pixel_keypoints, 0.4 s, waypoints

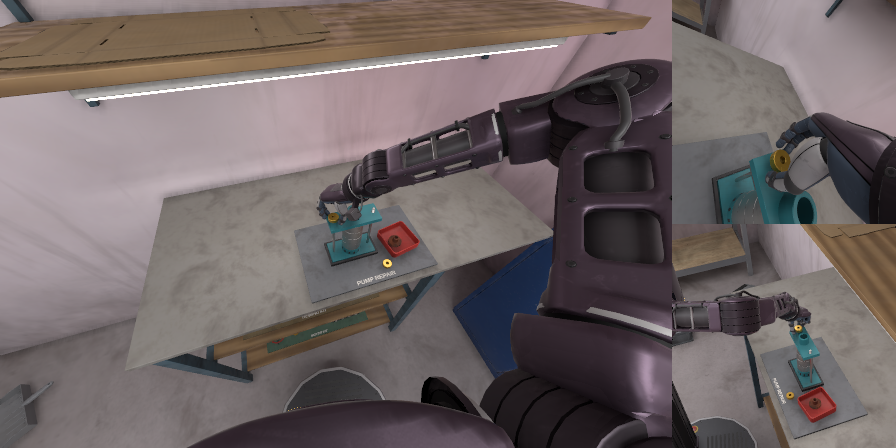R -7 -16 567, 1 62 78, -83 -43 35, 31, tips 13 18 104, 21 62 106, 5 61 105, -8 34 55, -18 33 48. Base. Head -7 52. Camera 1524, 0 -62 -78

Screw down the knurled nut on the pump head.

R495433502505489515488487489t500500500i500500500m500499501r500500500l500500501 B500500500 E502500
